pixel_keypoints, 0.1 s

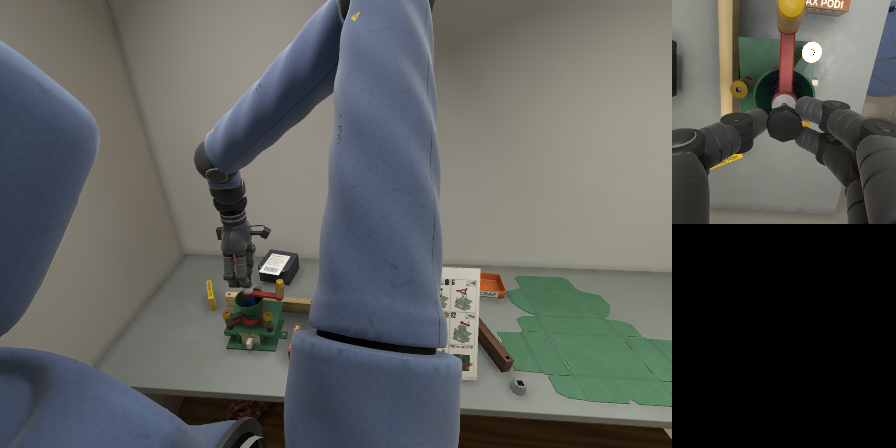R -249 143 863, 0 85 52, -7 52 -85, 23, tips 0 -26 176, 15 19 178, -15 21 178. Base. Camera 798, -1 -86 -51

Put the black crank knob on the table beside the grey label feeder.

R401517493410566486406577501t500511496i500492497m500490497 B500500500
